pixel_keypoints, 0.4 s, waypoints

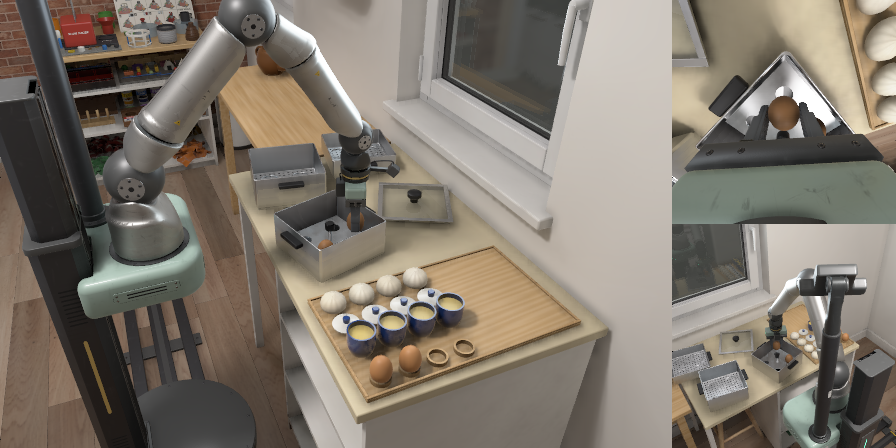R 46 -7 1372, 1 83 55, -1 55 -83, 42. Base. Camera 837, -1 -84 -55

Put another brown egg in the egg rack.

R518453518518507514518526519 B500499500
